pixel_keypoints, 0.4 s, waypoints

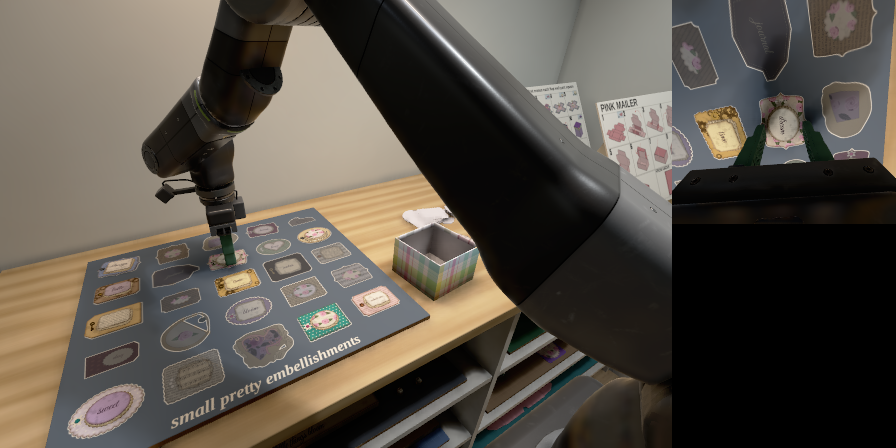R -222 57 669, 1 87 49, -36 -45 81, 47. Base. Camera 403, -1 -87 -49

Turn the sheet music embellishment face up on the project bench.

R460417548461512528453485547 B500500500
